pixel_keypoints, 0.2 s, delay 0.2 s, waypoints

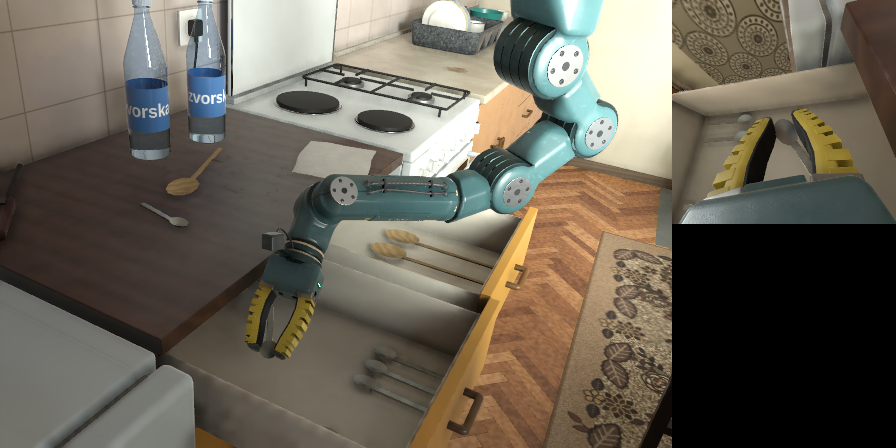R -98 177 852, -31 87 -38, -94 -23 26, 23. Base. Camera 1359, 9 -88 -47

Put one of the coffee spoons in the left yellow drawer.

R462597546440710548418696549 B500500500
